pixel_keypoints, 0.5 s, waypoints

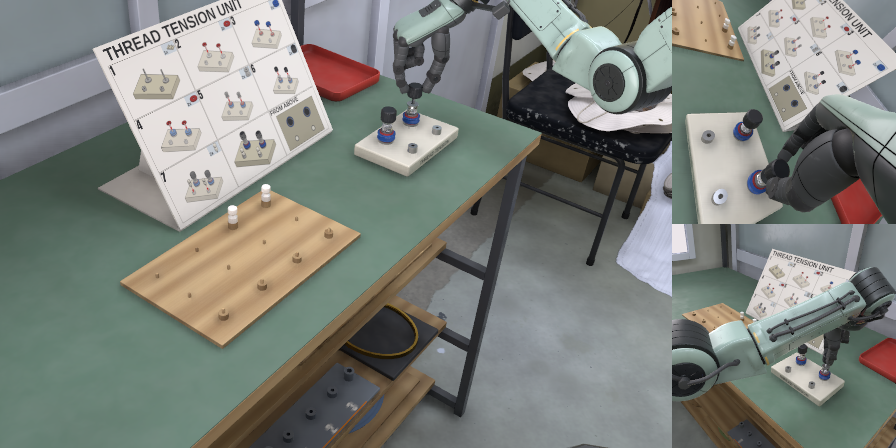R 150 -264 1407, -5 81 59, -99 4 -14, 12, tips 20 34 149, 21 77 150, 8 54 76, -13 52 67. Camera 721, 6 -80 -59

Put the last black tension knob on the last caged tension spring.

R584208505581298505571299506t501506498i501493498m500500500r500499501
